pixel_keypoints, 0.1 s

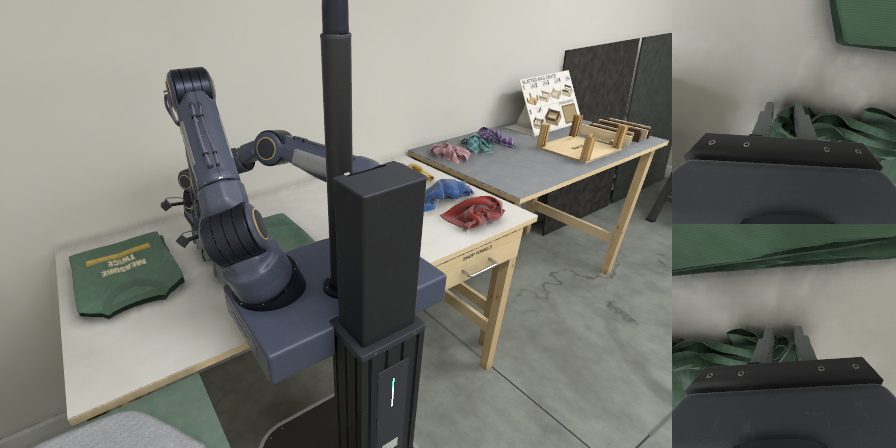R -454 60 1392, -8 90 44, -54 -41 74, 29. L -339 149 1230, -2 88 47, -53 -41 74, 29. Base. Camera 1589, -3 -86 -50

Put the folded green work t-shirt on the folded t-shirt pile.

R359473496362529494358518495 L378519496379567495384579494 B500500500
